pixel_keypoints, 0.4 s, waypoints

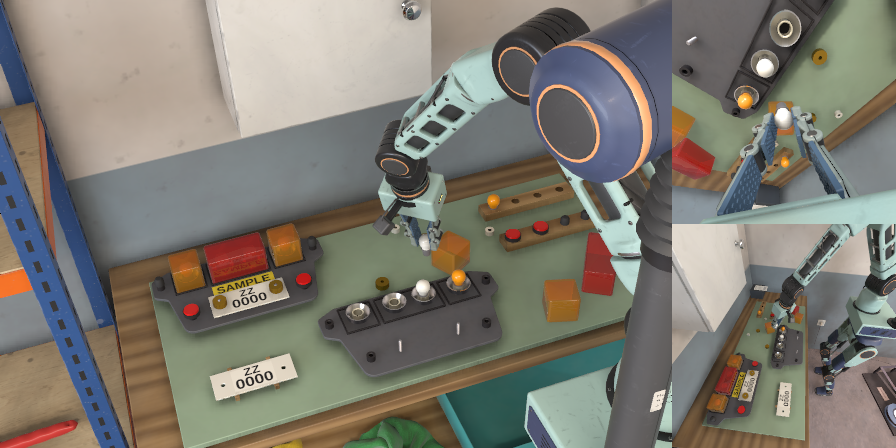R 159 24 1564, 22 49 84, -91 -22 36, 23. Base. Camera 1187, -8 -76 -64

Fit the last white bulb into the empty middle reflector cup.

R543522485564575486547567485 B500500500
